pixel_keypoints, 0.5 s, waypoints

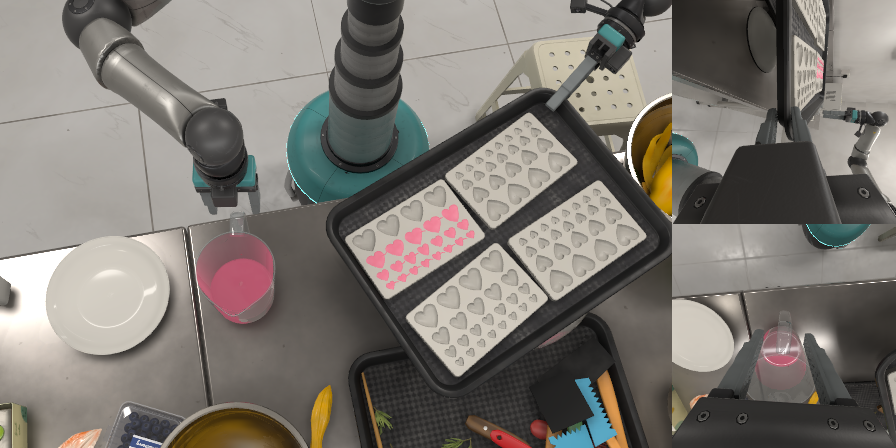R -152 -26 1107, -2 35 94, 100 -1 3, 52. L 352 -194 1196, -65 75 10, -23 -7 -97, 17. Camera 1198, 2 -34 -94

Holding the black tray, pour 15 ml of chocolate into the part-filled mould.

R388420503374472503422470502 L766237502715318504715324500
